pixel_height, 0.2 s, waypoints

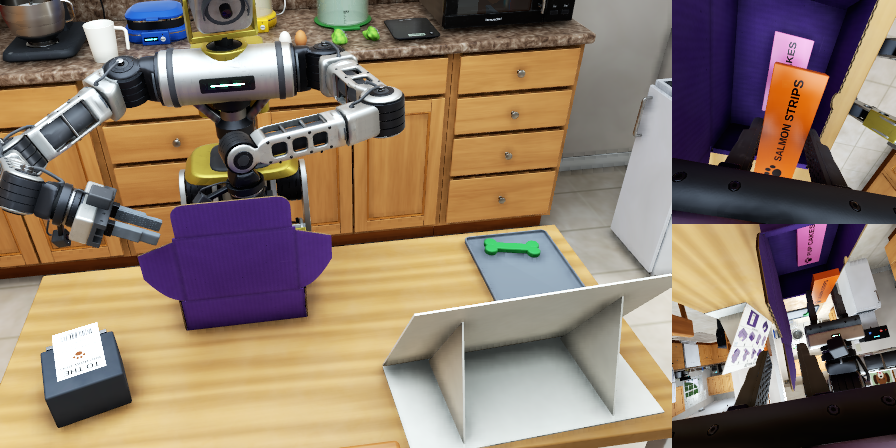R -324 600 846, 87 47 12, -14 0 99, 30. L -169 725 965, 7 100 2, -14 -1 99, 47. Base. Camera 840, -1 57 82, 100 3 0

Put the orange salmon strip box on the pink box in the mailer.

R152230240 L243254097500500500498 B500500500
